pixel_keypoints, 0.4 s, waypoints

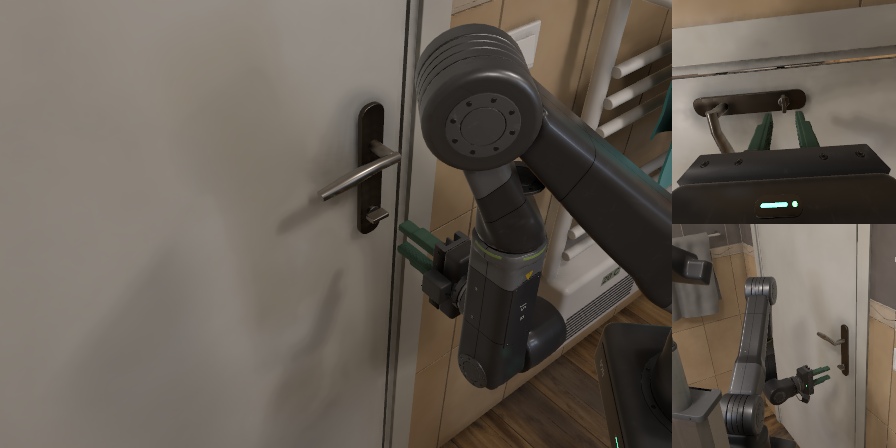R 105 23 1000, -60 -50 62, 1 77 64, 31. Camera 1593, -1 -76 -64

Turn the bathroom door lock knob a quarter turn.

R602556536
